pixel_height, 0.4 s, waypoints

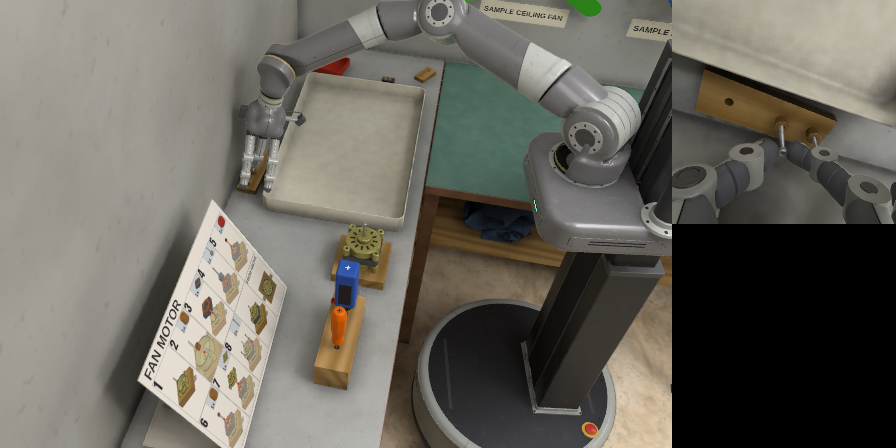R -176 1183 1302, -27 96 -9, 14 -5 -99, 5, tips 0 -17 176, 30 112 167, 0 12 178, -30 111 168. Camera 1255, 2 74 67, 100 -3 0

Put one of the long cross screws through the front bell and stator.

R255148110499504501495t500502499i500499500m500496499r500499500
